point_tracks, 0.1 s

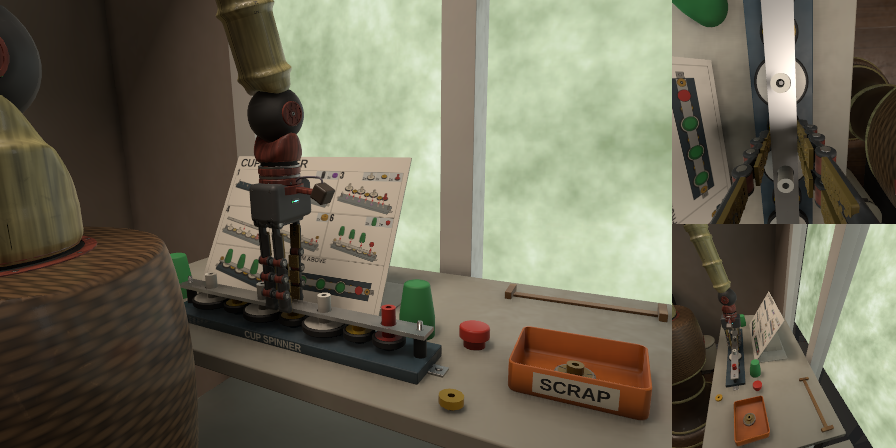R -77 110 769, 4 98 21, -53 20 -82, 33. Camera 338, -4 -98 -21
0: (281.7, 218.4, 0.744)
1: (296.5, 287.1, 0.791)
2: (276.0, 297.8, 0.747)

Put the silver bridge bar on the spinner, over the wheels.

0: (281.6, 218.6, 0.744)
1: (298.8, 286.0, 0.797)
2: (273.2, 299.3, 0.742)
